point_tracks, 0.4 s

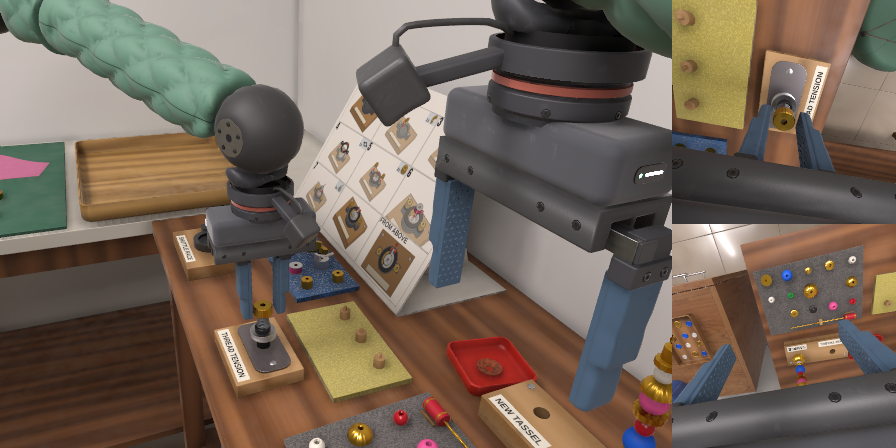R 99 53 318, -4 90 43, -44 -40 80, 110. L -85 93 646, -4 90 43, -93 12 -35, 28. Camera 447, 4 -90 -43
0: (552.7, 107.4, 0.266)
1: (602.2, 387.8, 0.266)
2: (441.1, 262.8, 0.370)
10: (260.2, 208.8, 0.594)
11: (241.6, 306.3, 0.638)
12: (281.7, 299.1, 0.655)

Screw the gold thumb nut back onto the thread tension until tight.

0: (552.3, 107.4, 0.266)
1: (601.8, 387.7, 0.266)
2: (440.9, 262.6, 0.370)
10: (259.7, 209.1, 0.595)
11: (247.7, 305.1, 0.641)
12: (274.7, 300.9, 0.652)
